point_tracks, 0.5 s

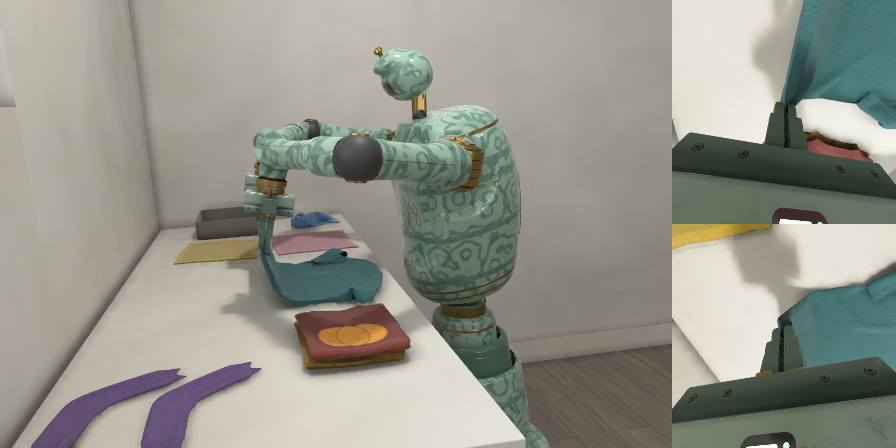R -214 -19 1646, -13 97 19, 98 10 17, 3. L -167 46 1331, -14 97 18, 98 11 17, 3. Base. Camera 1282, -6 -97 -22
0: (264.7, 174.8, 1.623)
1: (256.0, 215.8, 1.644)
2: (264.1, 216.6, 1.648)
10: (269.4, 191.8, 1.310)
11: (268.1, 243.2, 1.333)
12: (258.1, 242.2, 1.329)
base: (0.000, 0.000, 0.000)

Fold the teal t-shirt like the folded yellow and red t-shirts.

0: (250.8, 191.3, 1.627)
1: (242.4, 231.9, 1.648)
2: (249.8, 232.7, 1.652)
10: (251.5, 212.0, 1.314)
11: (250.0, 263.0, 1.337)
12: (240.7, 262.0, 1.333)
